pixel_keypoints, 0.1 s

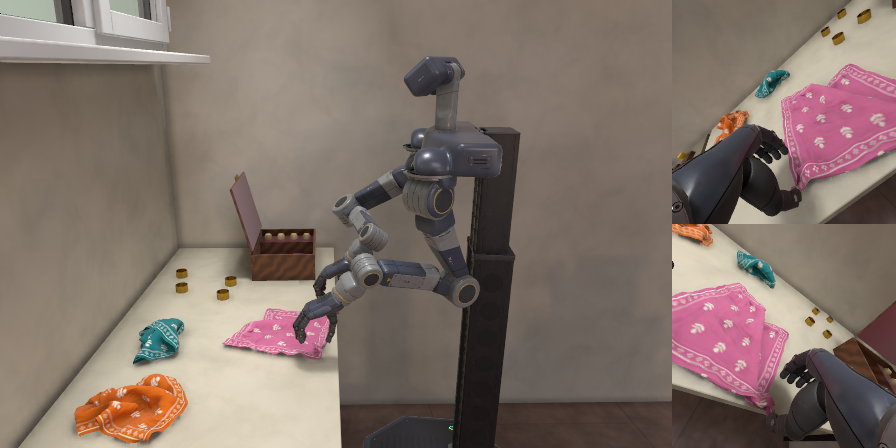R -12 230 1586, -4 95 30, -98 -10 17, 52, tips 15 14 124, 21 80 125, 4 80 126, -13 81 121, -27 82 109. L -53 298 1365, -9 95 29, 99 10 -4, 51, tips 15 -14 124, 21 -80 125, 4 -80 126, -12 -81 122, -27 -82 109. Base. Camera 1542, 0 -96 -29

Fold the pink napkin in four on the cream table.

R493544495504600495479596495t500499500i500500500m500500500r500500500l500500500 L476590494488655494459651494t500501500i500500500m500500500r500500500l500499500 B500500500
